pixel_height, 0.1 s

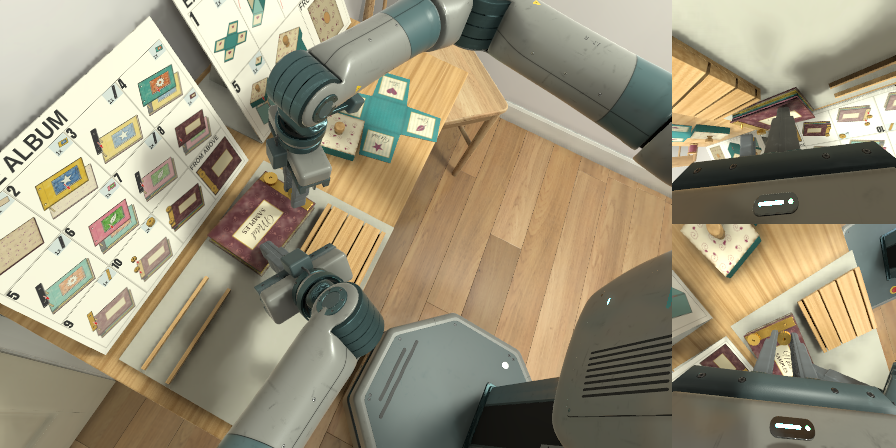R 14 656 362, 0 100 0, 41 0 -91, 23. L -24 682 262, -41 70 59, -82 0 -57, 0. Base. Camera 732, 12 90 42, 99 -13 0

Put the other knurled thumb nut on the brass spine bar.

R293193070500500500477 L268250049500500500501 B500500500
